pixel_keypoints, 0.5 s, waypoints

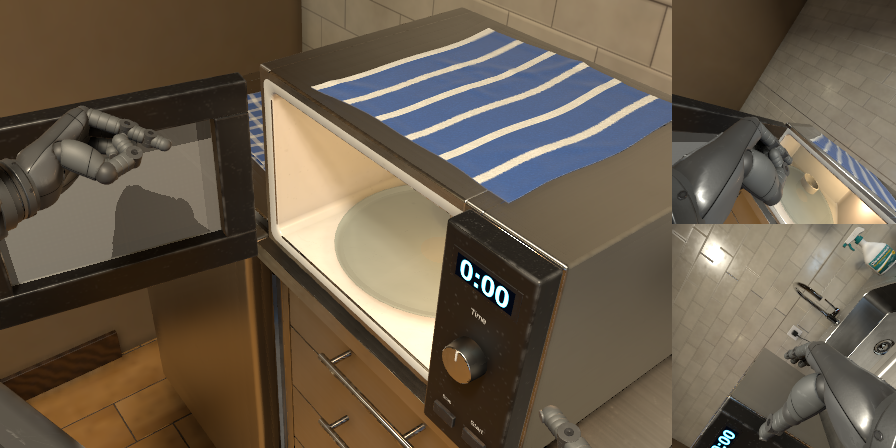R 224 145 558, -5 -67 74, 100 -7 0, 96, tips 15 -12 123, 21 106 124, 4 106 125, -13 107 122, -28 104 102. L -184 -80 761, 95 4 29, 16 75 -64, 0, tips 21 -44 81, 17 -48 125, 6 -44 74, -10 -40 66, -22 -39 60. Camera 1589, 1 -80 -60

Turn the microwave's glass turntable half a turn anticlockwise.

R853922500 L269389529373459560376435554t500500500i500500500m500500500r500500500l500500501
